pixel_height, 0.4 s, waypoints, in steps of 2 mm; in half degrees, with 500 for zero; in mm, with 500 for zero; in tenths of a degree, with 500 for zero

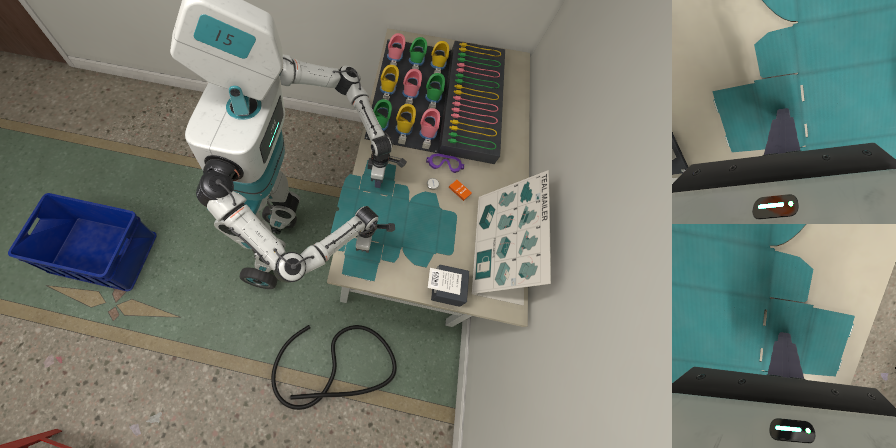R 143 1363 523, 7 100 -2, -22 0 -98, 0. L 206 1364 807, 7 100 -2, -22 0 -98, 0. Base. Camera 2159, 2 91 42, 100 -2 0

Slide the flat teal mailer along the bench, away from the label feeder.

R361247394500500502500 L374184394501500502500 B500500500
